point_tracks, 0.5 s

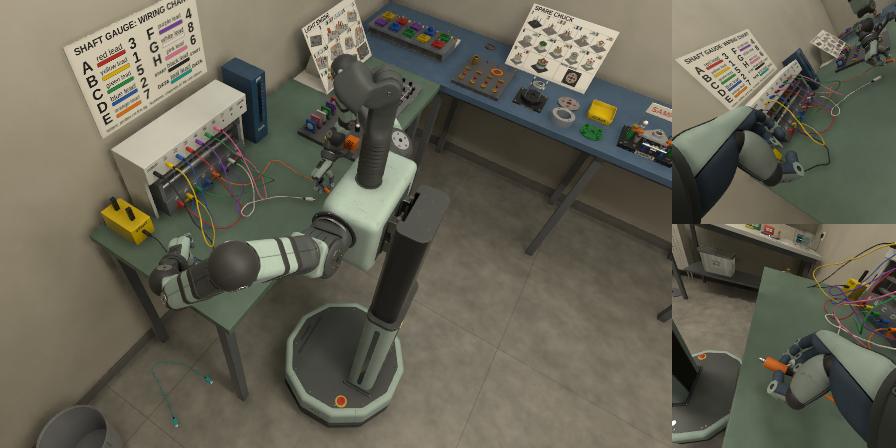R -38 -119 1620, 22 87 44, -85 39 -34, 3, tips 14 27 90, 16 48 92, 5 37 53, -8 35 48. L -376 78 1177, 8 26 96, 25 93 -27, 14, tips 14 -21 90, 14 -58 91, 6 -37 62, -8 -34 55. Base. Camera 2106, 8 -61 -79
0: (316.7, 159.8, 1.568)
1: (327.4, 189.3, 1.624)
2: (322.0, 191.6, 1.616)
3: (0.014, 0.027, 0.090)
4: (0.016, 0.048, 0.092)
5: (0.005, 0.037, 0.053)
6: (-0.008, 0.035, 0.048)
10: (174.1, 242.6, 1.062)
11: (194.4, 258.5, 1.173)
12: (192.4, 246.5, 1.182)
13: (0.014, -0.021, 0.090)
14: (0.014, -0.058, 0.091)
15: (0.006, -0.037, 0.062)
16: (-0.008, -0.034, 0.055)
base: (0.000, 0.000, 0.000)

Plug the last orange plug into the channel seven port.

0: (301.1, 144.5, 1.548)
1: (309.1, 176.8, 1.595)
2: (303.6, 177.7, 1.594)
3: (0.016, 0.043, 0.082)
4: (0.018, 0.034, 0.083)
6: (-0.008, 0.036, 0.048)
10: (174.0, 242.7, 1.062)
11: (194.3, 258.5, 1.173)
12: (192.3, 246.6, 1.182)
15: (0.006, -0.036, 0.062)
16: (-0.009, -0.034, 0.056)
